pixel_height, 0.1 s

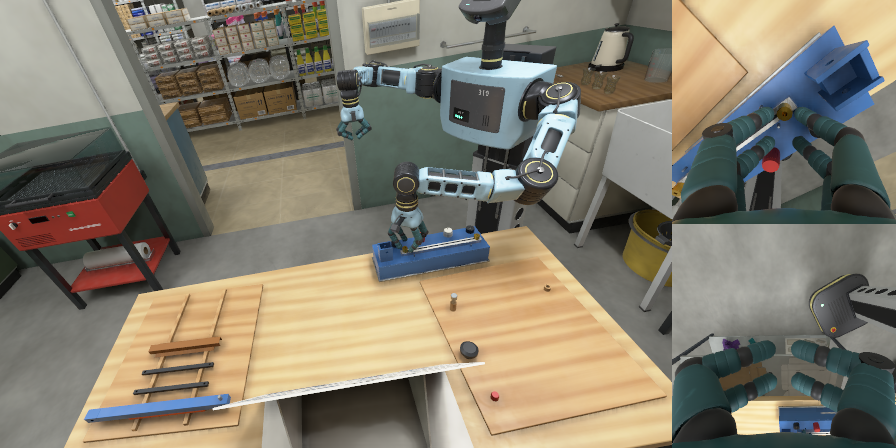R -2 536 1248, 0 100 0, 100 0 9, 13, tips 19 -15 109, 19 14 109, -19 15 109, -19 -15 109. L 119 676 773, 0 100 0, -84 0 55, 20, tips 19 18 131, 19 -18 131, -19 -18 131, -19 18 131. Base. Camera 770, -9 60 80, 99 14 0

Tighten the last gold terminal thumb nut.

R354139234500500500499t500501500i500500500m500499500r500500500 L407242095500500500495t500496500i500504500m500505500r500495500 B500500500
